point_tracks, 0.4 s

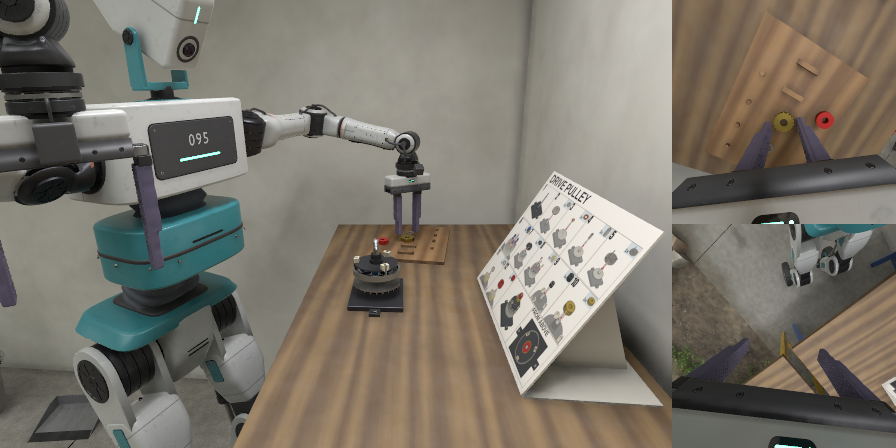R -267 52 455, 5 95 30, 82 -21 53, 128. L 216 14 1285, 5 96 29, -94 14 -32, 47. Camera 1273, -5 -95 -30
0: (59.5, 160.2, 0.419)
1: (0.9, 291.9, 0.415)
2: (158.3, 254.7, 0.494)
10: (406.4, 189.1, 1.249)
11: (396.4, 229.4, 1.274)
12: (415.8, 226.2, 1.295)

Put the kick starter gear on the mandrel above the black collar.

0: (59.2, 160.3, 0.418)
1: (0.5, 292.1, 0.415)
2: (158.1, 254.8, 0.494)
10: (406.5, 194.4, 1.253)
11: (396.6, 234.5, 1.278)
12: (415.9, 231.2, 1.299)
